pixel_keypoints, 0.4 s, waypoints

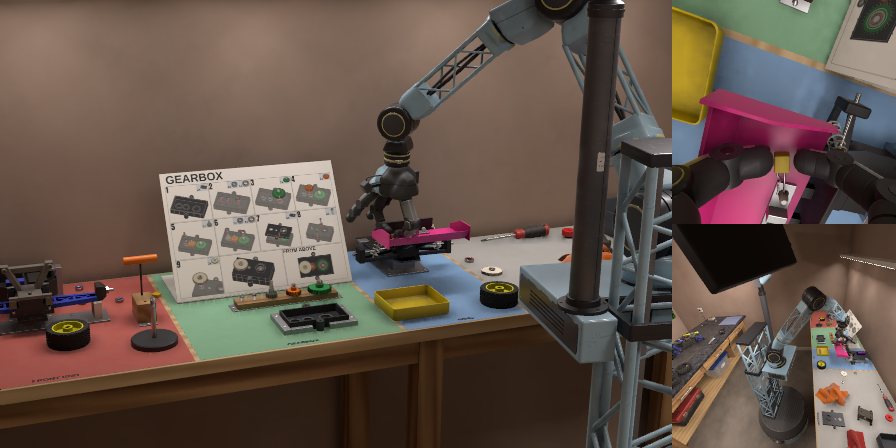R 133 29 2395, -3 94 34, -59 -29 76, 16, tips 0 -21 157, 30 126 156, 0 18 160, -30 123 158. Base. Camera 1720, 0 -96 -29

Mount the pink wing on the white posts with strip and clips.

R555442504556517505549511503t500500500i500499501m500499500r500502498
